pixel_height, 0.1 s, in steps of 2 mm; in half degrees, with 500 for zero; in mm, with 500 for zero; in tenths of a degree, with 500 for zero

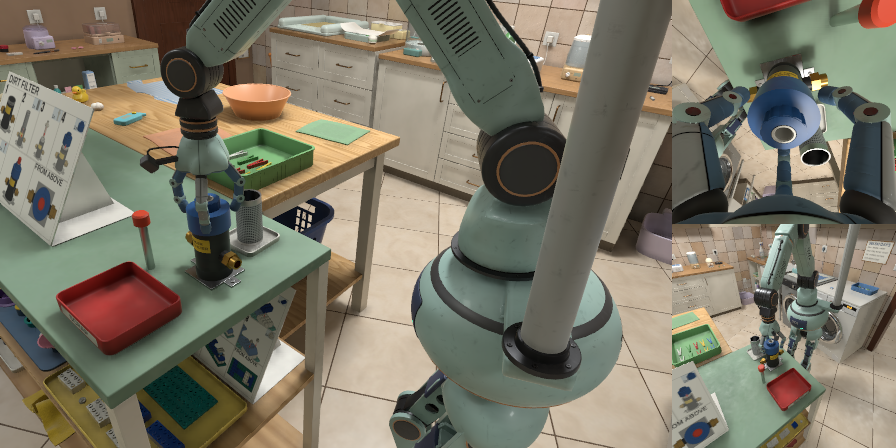R -213 411 703, 0 100 -1, -15 1 99, 86, tips 0 -51 146, 44 25 147, -44 25 147. Base. Camera 1391, 3 52 86, 100 -5 0

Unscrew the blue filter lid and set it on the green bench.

R208211490500541500492t500506500i495497500m505497500 B500500500
